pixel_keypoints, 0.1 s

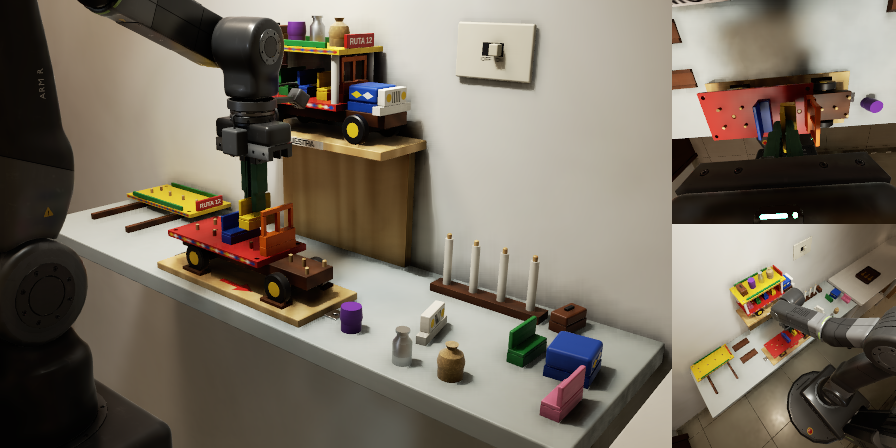R -118 -31 1010, -1 95 32, 75 21 -62, 5. Base. Camera 1222, 1 -95 -32

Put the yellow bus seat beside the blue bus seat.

R416351502415469500423474503 B500500500
